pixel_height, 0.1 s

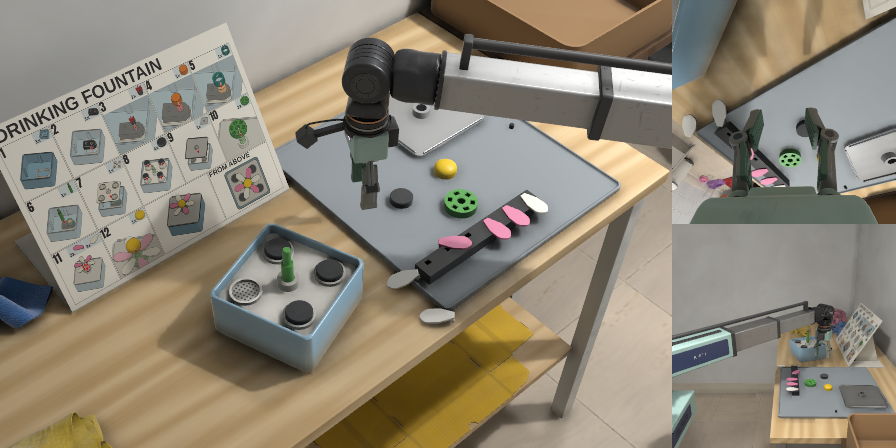R 48 1013 1047, 0 100 -1, -21 1 98, 53. Base. Camera 1109, 0 72 69, 100 0 0

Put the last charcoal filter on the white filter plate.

R394177075501503499500 B500500500
